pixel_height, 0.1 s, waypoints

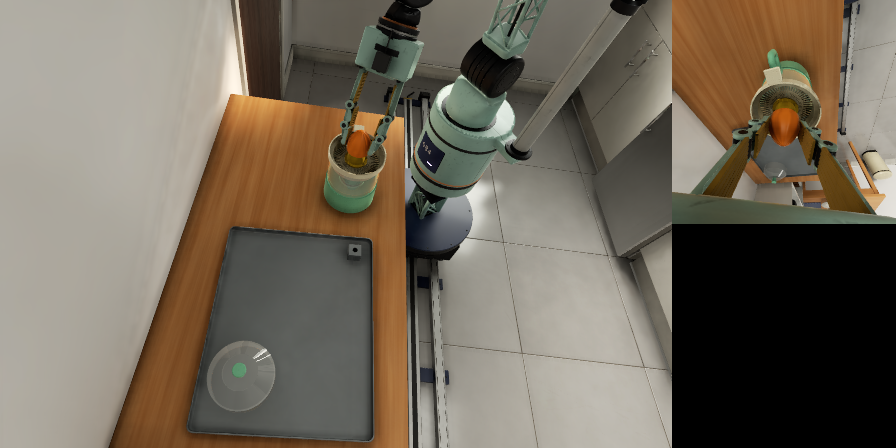R 131 678 666, -18 90 -40, 90 -1 -43, 56. Base. Camera 903, 9 85 52, 99 -10 0

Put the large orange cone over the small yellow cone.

R358144202501500501493 B500500500
